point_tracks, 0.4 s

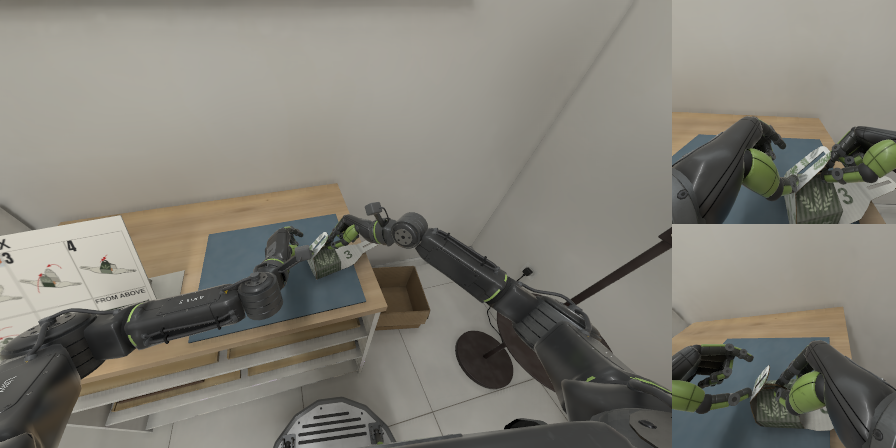R -18 52 632, -75 59 30, -23 -66 72, 0, tips 14 36 123, 17 48 124, 6 45 62, -10 43 56, -22 41 51. L -83 52 612, 47 9 88, 52 78 -36, 27, tips 14 -18 124, 15 -77 125, 7 -44 75, -10 -41 66, -21 -40 59. Base. Camera 587, 0 -70 -72
0: (362.9, 215.9, 0.597)
1: (329.1, 244.6, 0.625)
2: (327.6, 239.4, 0.640)
3: (0.014, 0.036, 0.123)
4: (0.017, 0.048, 0.124)
5: (0.006, 0.045, 0.062)
6: (-0.010, 0.043, 0.056)
7: (-0.022, 0.041, 0.051)
10: (271.3, 242.1, 0.506)
11: (307.9, 250.1, 0.603)
12: (299.6, 235.6, 0.620)
13: (0.014, -0.018, 0.124)
14: (0.015, -0.077, 0.125)
15: (0.007, -0.044, 0.075)
16: (-0.010, -0.041, 0.066)
17: (-0.021, -0.040, 0.059)
base: (0.000, 0.000, 0.000)

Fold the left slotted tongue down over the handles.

0: (362.1, 216.5, 0.598)
1: (328.3, 245.2, 0.626)
2: (326.8, 239.9, 0.640)
3: (0.021, 0.058, 0.114)
4: (0.022, 0.026, 0.112)
5: (0.006, 0.045, 0.063)
6: (-0.010, 0.042, 0.056)
7: (-0.022, 0.041, 0.050)
10: (271.4, 243.1, 0.508)
11: (308.3, 251.5, 0.604)
12: (299.2, 235.8, 0.622)
13: (0.018, -0.014, 0.125)
